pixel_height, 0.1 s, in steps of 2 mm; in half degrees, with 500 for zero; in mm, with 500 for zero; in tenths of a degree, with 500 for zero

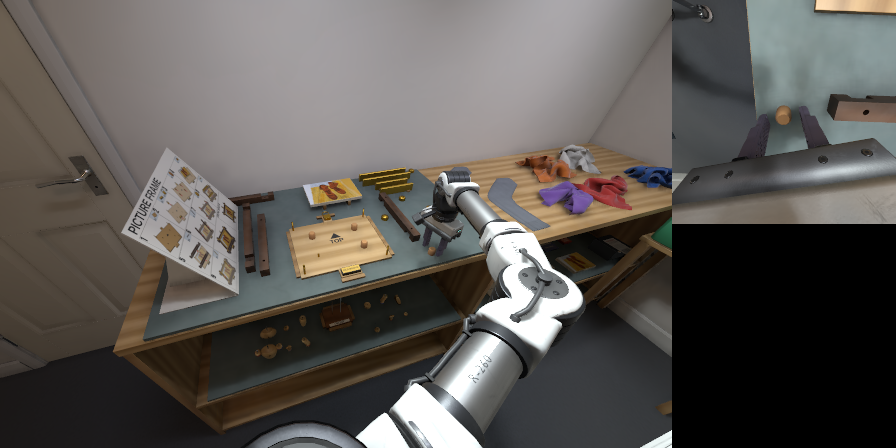R 300 551 554, 1 100 -1, -53 2 85, 42. Base. Camera 1431, 0 64 77, 100 0 0

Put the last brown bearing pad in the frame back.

R431248435500500500500 B500500500
